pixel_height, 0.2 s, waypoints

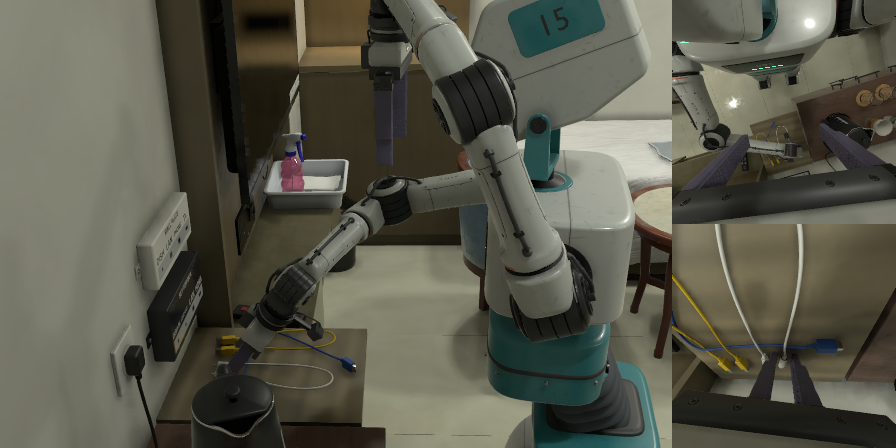R -241 890 1259, -55 82 17, -30 0 -96, 25. L 75 401 1176, 0 100 0, -23 0 -97, 128. Base. Camera 909, -2 42 91, 100 4 0

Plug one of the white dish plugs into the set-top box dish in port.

R225371016500503500500 B500500500
